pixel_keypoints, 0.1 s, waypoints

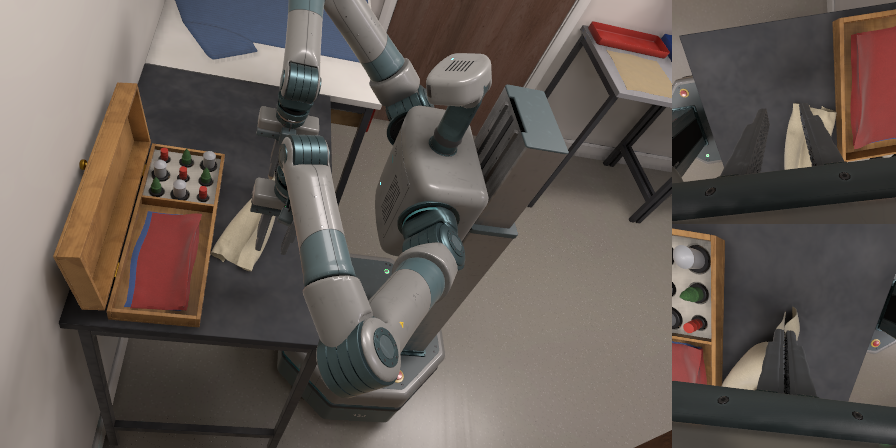R -144 -127 1292, -28 60 75, 96 16 24, 2. L -129 42 1104, -30 60 74, -95 -17 -24, 40. Base. Camera 1054, 23 -61 -76

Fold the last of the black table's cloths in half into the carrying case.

R451361543438412541444414539 L453452532425504530457511530 B500500500
